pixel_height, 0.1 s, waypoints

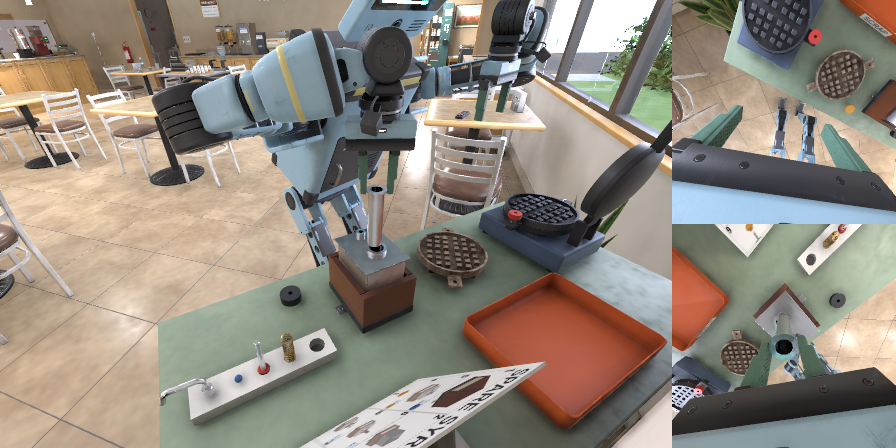R 66 242 498, 0 100 0, -100 0 5, 37. L 404 198 838, 1 100 0, -75 1 -66, 110. Base. Camera 555, -2 54 84, 100 3 0

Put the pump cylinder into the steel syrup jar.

R379187306500500500464 L489110359499500501500 B500501501
